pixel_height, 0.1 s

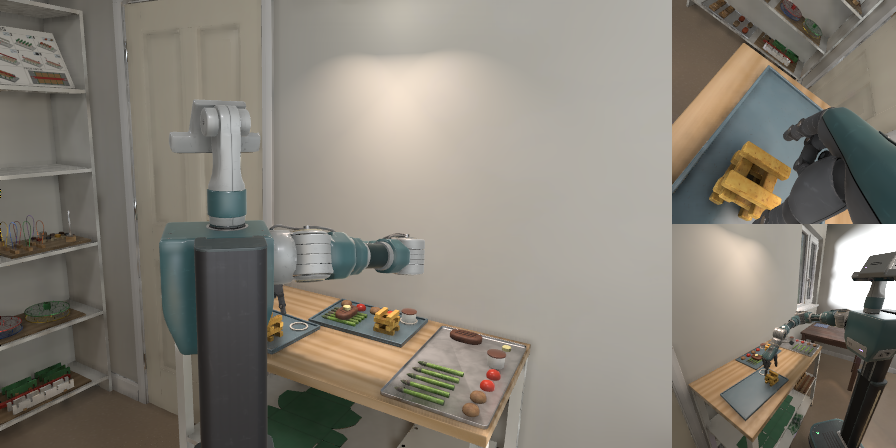R -186 585 1442, -2 100 0, -82 -2 57, 59, tips 15 -3 125, 19 100 126, 6 43 87, -10 41 66, -22 40 59. Base. Camera 691, 1 22 98, 100 -3 0

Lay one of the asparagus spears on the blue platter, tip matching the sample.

R270305105500500500512t500491498i496507498m501499490r500499501l500500501 B500500500
